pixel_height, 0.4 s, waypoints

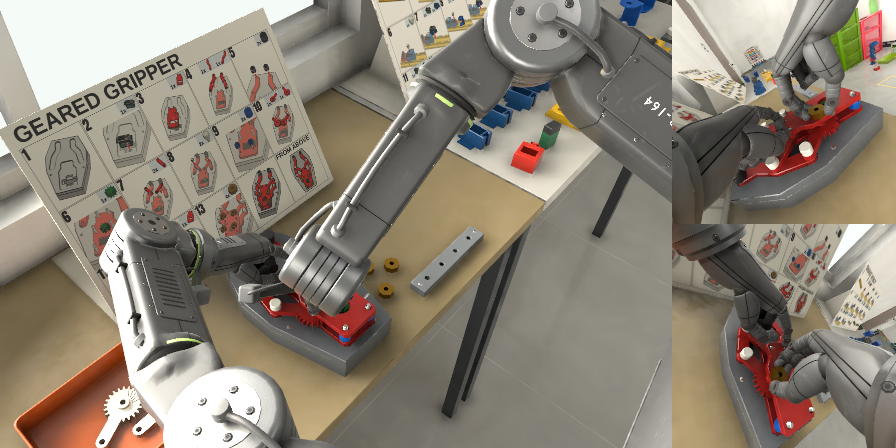R -20 626 468, 0 100 0, -3 0 100, 16, tips 12 25 104, 20 54 105, 5 52 105, -8 36 47, -18 35 43. L -76 648 499, 36 93 -5, -69 22 -69, 0, tips 27 -65 79, 24 -92 102, 4 -33 54, -8 -31 50, -19 -31 46. Base. Camera 701, 1 72 69, 100 -1 0

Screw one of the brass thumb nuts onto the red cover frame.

R312297077500489500502t500498500i500502500m500502500r500499500l500500500 L271291050499500502500t500500500i498509503m500500500r500500499l501500500 B500500500
